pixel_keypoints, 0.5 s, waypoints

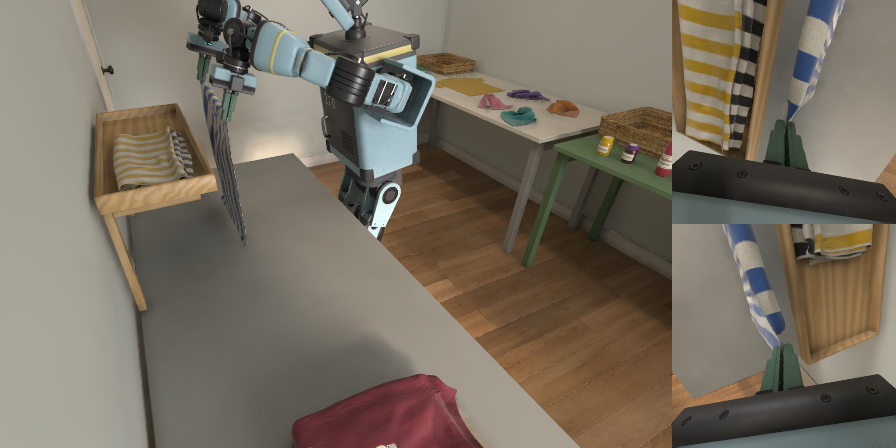R -436 -477 1297, -31 86 40, -84 -5 -54, 2. L -297 -293 1083, -30 86 41, 85 5 53, 2. Base. Camera 1611, 0 -83 -56

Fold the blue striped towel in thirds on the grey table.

R377234515374292514370290518 L405283517400351516395349520 B500500500
